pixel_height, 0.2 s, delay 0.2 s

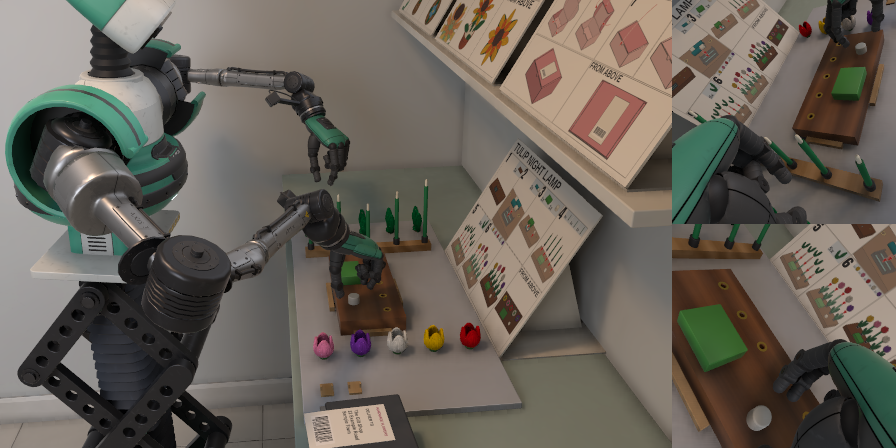R 18 641 1165, -2 100 5, 81 -2 59, 47, tips 15 16 125, 24 77 125, 6 78 126, -10 40 66, -21 39 59. L -40 553 1506, -8 99 -13, -75 2 66, 12, tips 15 -28 124, 15 -66 125, 6 -44 74, -10 -40 66, -22 -39 60. Base. Camera 723, -1 40 91, 100 2 0

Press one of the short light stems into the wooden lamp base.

R366289120497486499501t501500500i500500500m500501500r500500500l500501499 L315204116471452514501t500501500i500500500m500500500r500499500l500500500
